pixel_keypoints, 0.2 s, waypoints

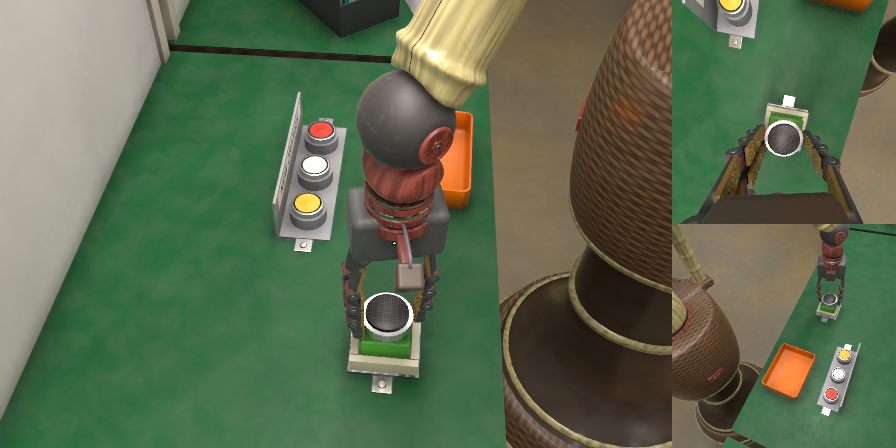R 58 96 788, 0 66 76, 99 -9 7, 58. Camera 738, -1 -65 -76

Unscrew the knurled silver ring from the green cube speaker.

R557524500521629501580621500
